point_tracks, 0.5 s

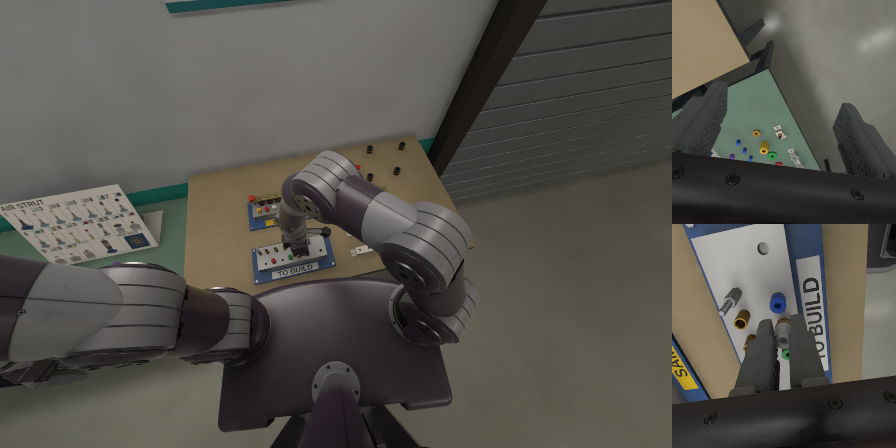R -114 88 817, 1 46 89, 23 86 -45, 15. L -491 253 495, 0 46 89, -37 83 -43, 94. Base. Camera 866, 0 -46 -89
0: (295.8, 234.2, 0.710)
1: (300.4, 244.3, 0.825)
2: (302.2, 253.7, 0.809)
10: (31.2, 344.9, 0.389)
11: (73.7, 376.0, 0.471)
12: (117.6, 318.1, 0.520)
base: (0.000, 0.000, 0.000)

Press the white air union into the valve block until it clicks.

0: (271.7, 242.4, 0.727)
1: (279.4, 253.3, 0.838)
2: (280.1, 258.7, 0.829)
10: (31.1, 345.0, 0.389)
11: (73.8, 375.9, 0.471)
12: (117.6, 318.1, 0.520)
